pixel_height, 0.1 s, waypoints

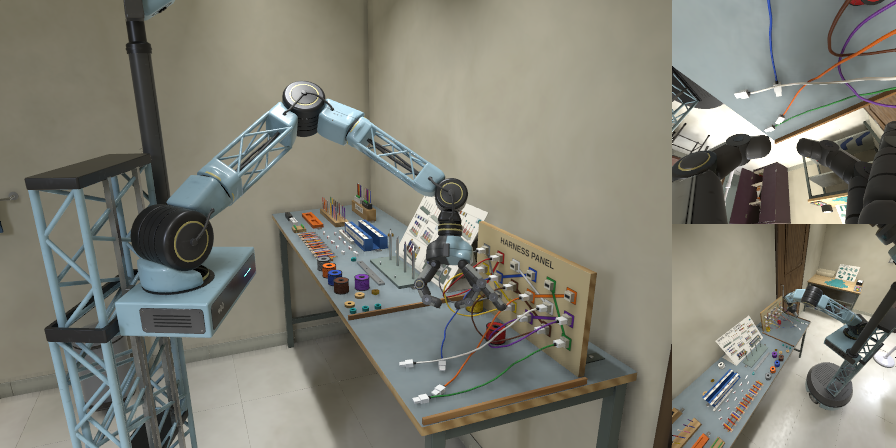R 255 556 1098, -9 91 -41, 94 -6 -34, 30, tips 0 -27 158, 30 125 157, 0 25 160, -30 124 157. Base. Camera 719, -1 29 96, 100 4 0

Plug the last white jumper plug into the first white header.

R409340077500606500501t500500500i500500500m500500500r500500500 B500500500
